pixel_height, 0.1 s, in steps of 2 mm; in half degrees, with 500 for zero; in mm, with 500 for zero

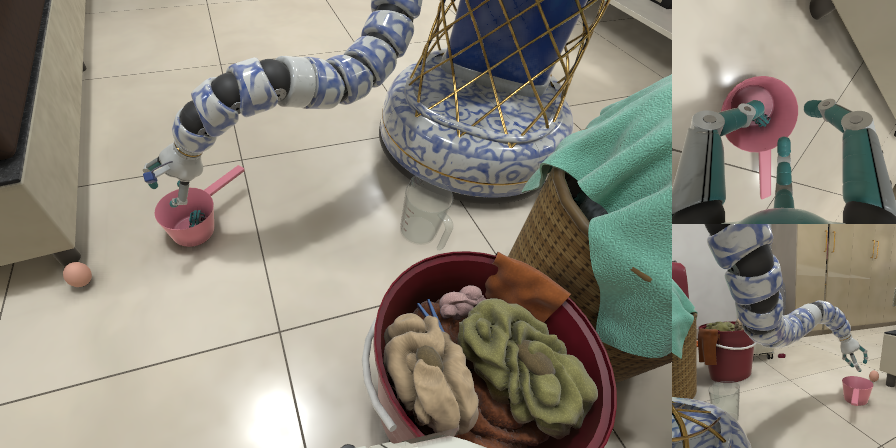R -362 673 641, -50 87 4, -41 -28 87, 53, tips 0 -34 147, 30 17 146, -30 17 147. Camera 851, 3 77 63, 100 -4 0

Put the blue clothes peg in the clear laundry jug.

R181190105488519498492t500505499i494497499m506497499
